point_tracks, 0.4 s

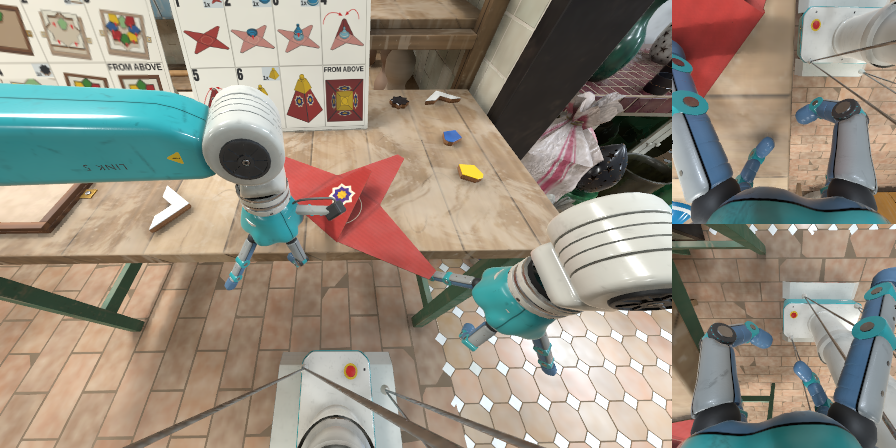R 213 142 344, 0 56 83, -70 59 -40, 36, tips 0 -25 111, 96 0 109, 0 25 111, -95 0 110. L -91 43 385, -3 58 81, 71 58 -39, 36, tips 0 25 111, 101 0 104, 0 -24 111, -95 0 110. Base. Head 0 55. Camera 1160, 0 -57 -82
0: (530.0, 291.1, 0.245)
1: (481.7, 302.2, 0.356)
2: (465.2, 329.7, 0.333)
3: (0.000, -0.025, 0.111)
4: (0.096, 0.000, 0.109)
5: (0.000, 0.025, 0.111)
6: (-0.095, 0.000, 0.110)
10: (267.1, 201.7, 0.288)
11: (292.4, 258.4, 0.374)
12: (272.1, 238.0, 0.396)
13: (0.000, 0.025, 0.111)
14: (0.101, 0.000, 0.104)
15: (0.000, -0.024, 0.111)
16: (-0.095, 0.000, 0.110)
base: (0.000, 0.000, 0.000)
head: (-0.001, 0.959)

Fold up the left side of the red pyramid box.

0: (557.3, 265.9, 0.209)
1: (494.1, 287.1, 0.319)
2: (476.5, 317.1, 0.296)
6: (-0.097, 0.000, 0.108)
10: (270.1, 204.2, 0.295)
11: (290.9, 261.9, 0.378)
12: (270.8, 241.4, 0.400)
14: (0.078, 0.000, 0.121)
15: (0.000, -0.025, 0.112)
16: (-0.097, 0.000, 0.108)
head: (-0.003, 0.959)
